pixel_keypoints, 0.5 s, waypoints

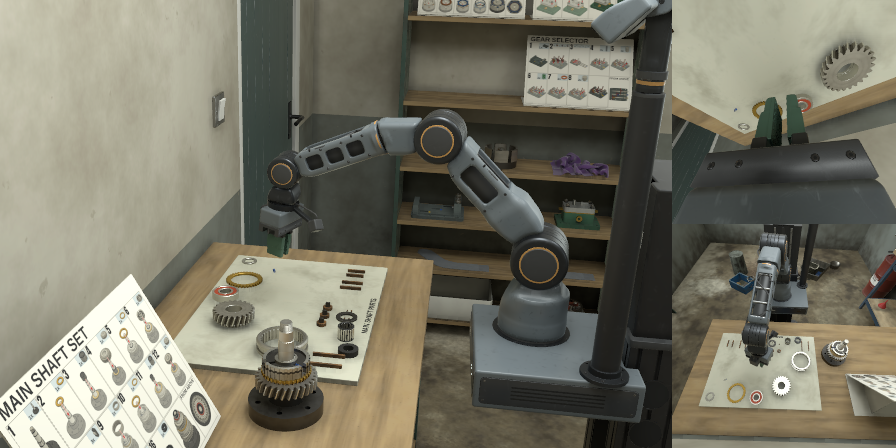R -129 55 1740, -13 91 38, -50 28 -82, 11. Base. Camera 793, 2 -94 -34

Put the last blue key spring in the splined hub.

R440457573444523572432524581 B500500500
